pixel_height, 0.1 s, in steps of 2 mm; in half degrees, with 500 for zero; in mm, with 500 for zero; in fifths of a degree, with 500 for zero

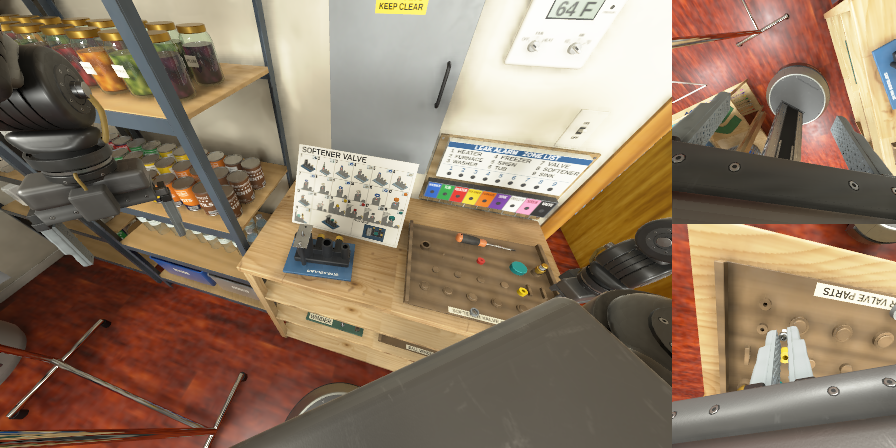R 573 580 234, 0 100 1, -99 0 -14, 9. L -316 281 217, -7 99 -13, 82 13 56, 110. Head -20 48. Camera 1513, 0 74 67, 100 0 0

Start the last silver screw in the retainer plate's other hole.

R538294473499480500491 L135240616
